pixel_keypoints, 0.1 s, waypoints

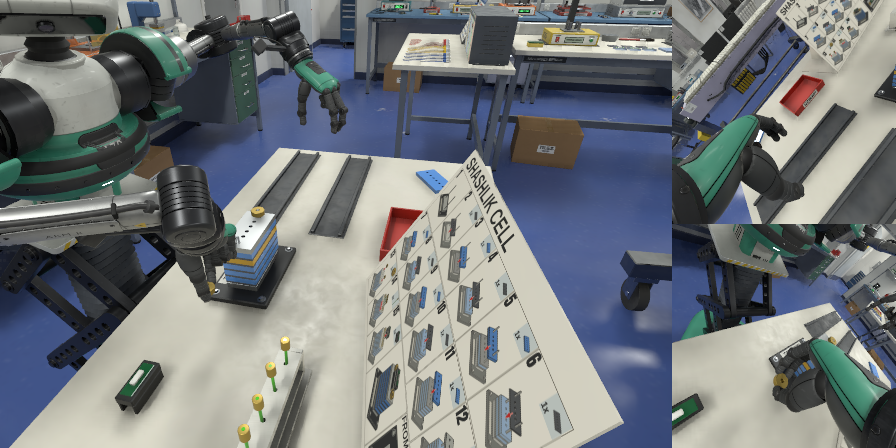R -194 92 594, 0 84 54, -26 -52 81, 17, tips 15 32 124, 24 63 125, 6 64 125, -10 43 55, -22 42 51. L -39 -235 936, 0 85 53, -84 -29 46, 77, tips 15 -1 124, 24 -93 126, 6 -93 125, -10 -40 66, -21 -39 60. Base. Camera 496, 0 -84 -54

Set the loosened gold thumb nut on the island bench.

R349550514364652524368637505t500511497i499496499m500493497r500500500l501499501 L481268499465343500502354498t500500500m500500500r500500500l501500500 B500501500
